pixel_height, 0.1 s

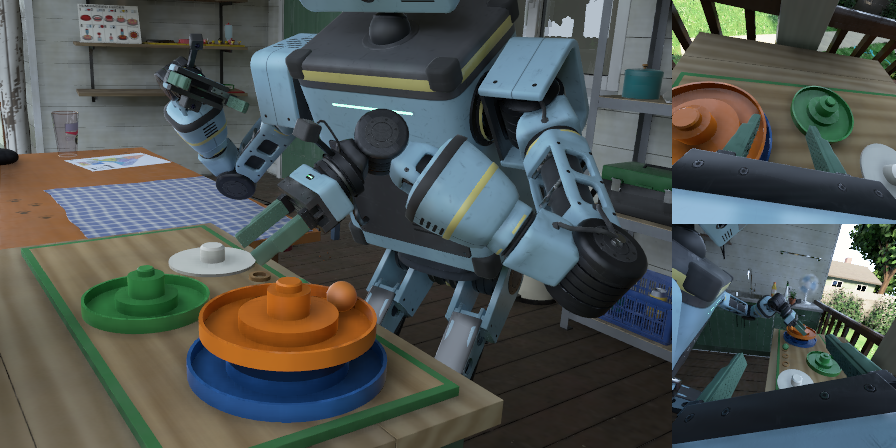R -216 118 1257, 52 7 -85, -78 -37 -50, 110. L -92 257 810, -74 59 -31, -39 0 92, 64. Camera 381, 1 27 96, 100 -4 0

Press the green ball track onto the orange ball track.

R214094264 L219240120500518502500
